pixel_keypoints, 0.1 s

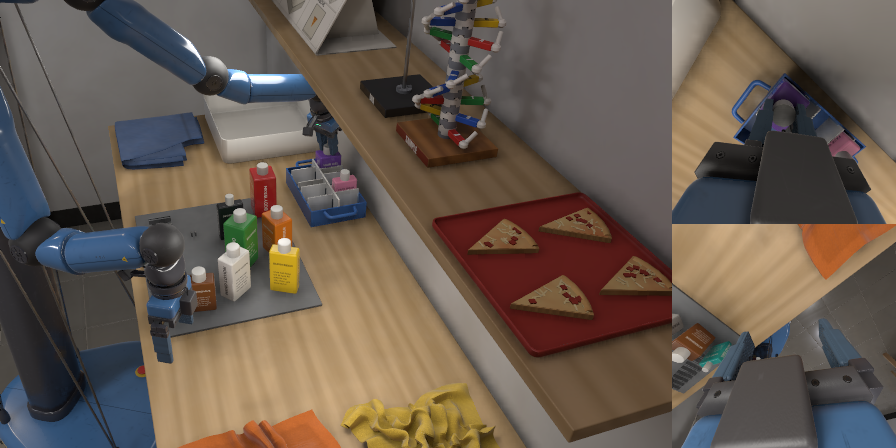R -307 215 1271, -4 80 59, -18 58 -80, 94. L -22 -232 2017, 12 67 74, 77 41 -50, 31. Base. Camera 1133, 4 -80 -59

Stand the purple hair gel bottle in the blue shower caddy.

R333596500 L487338500500390498483379502 B500500500
